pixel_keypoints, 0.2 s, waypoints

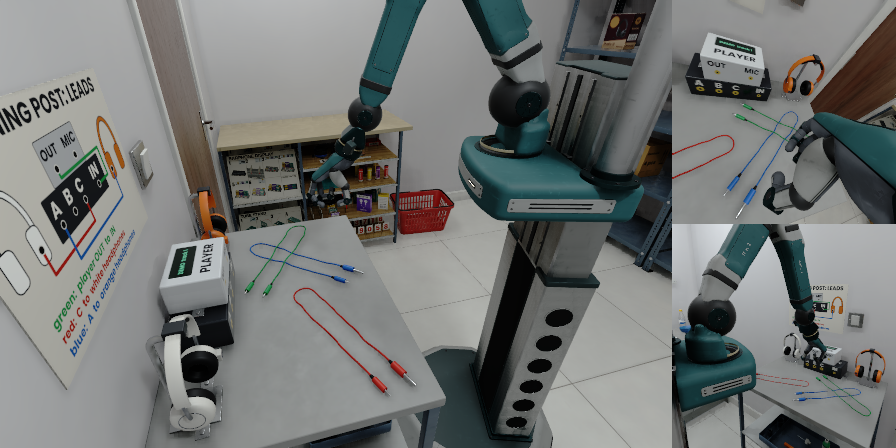R -11 -38 853, 16 96 25, -87 1 49, 21, tips 16 21 106, 17 72 107, 6 44 73. Base. Camera 594, -4 -86 -51

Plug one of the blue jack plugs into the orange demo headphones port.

R488424490505493513487494504t501499500i500501500m500499501 B500500500
